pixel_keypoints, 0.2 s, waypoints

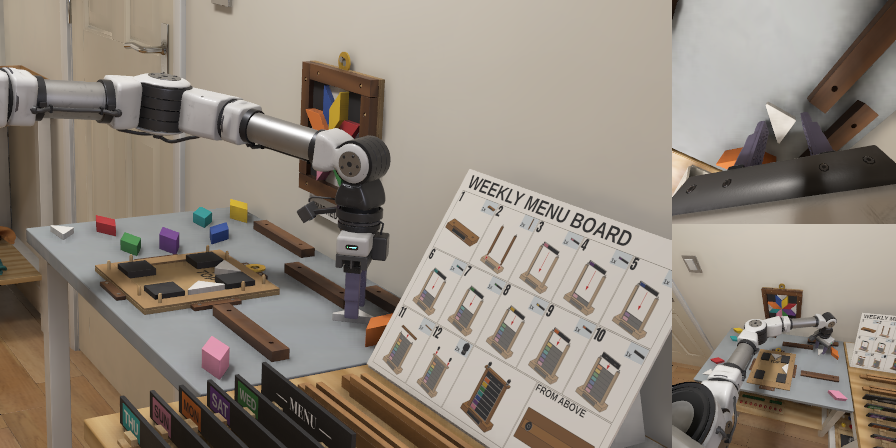R 29 121 1690, -4 96 28, 19 -26 95, 46. Base. Camera 598, 4 -96 -27

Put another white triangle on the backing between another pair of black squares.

R522513501515633507520618496 B500500500
